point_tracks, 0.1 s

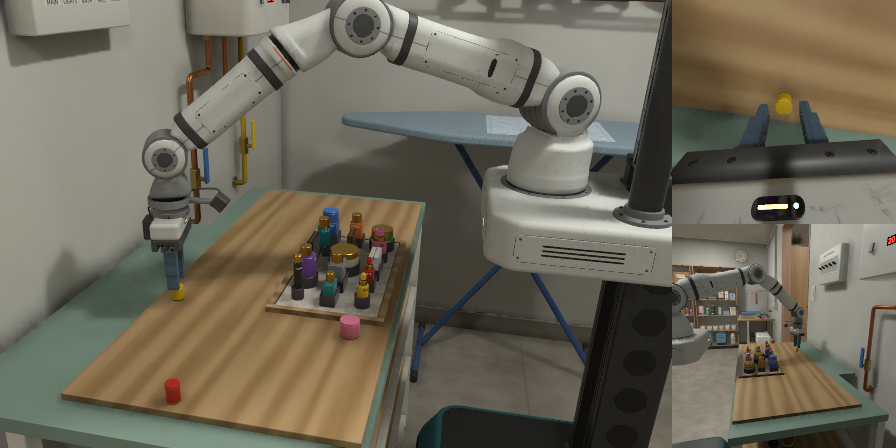R -282 93 1076, -2 93 37, 5 37 -93, 35. Base. Camera 544, 2 -93 -37
0: (169.6, 212.3, 1.031)
1: (177.7, 269.1, 1.101)
2: (171.7, 283.4, 1.050)
base: (0.000, 0.000, 0.000)

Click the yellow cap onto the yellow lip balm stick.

0: (170.4, 223.0, 1.038)
1: (178.4, 278.8, 1.108)
2: (172.4, 293.4, 1.057)
